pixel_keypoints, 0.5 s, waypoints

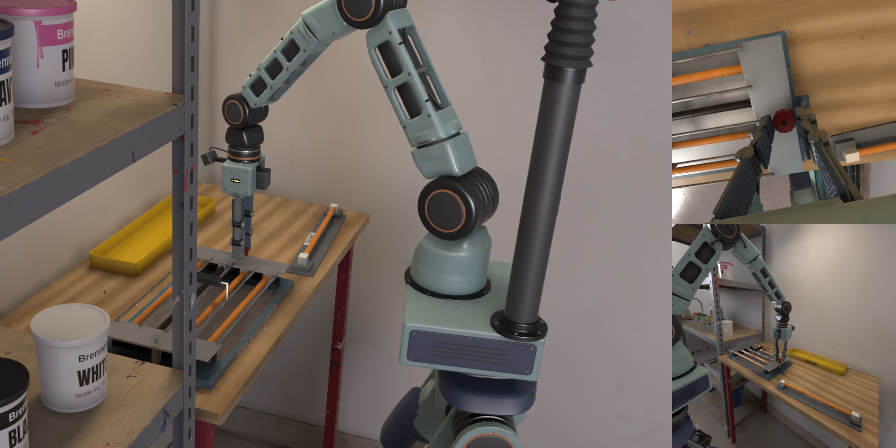R -190 40 1720, -7 92 39, 21 -37 91, 30. Base. Camera 795, 7 -92 -39

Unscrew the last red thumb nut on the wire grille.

R407445500404532508407525492
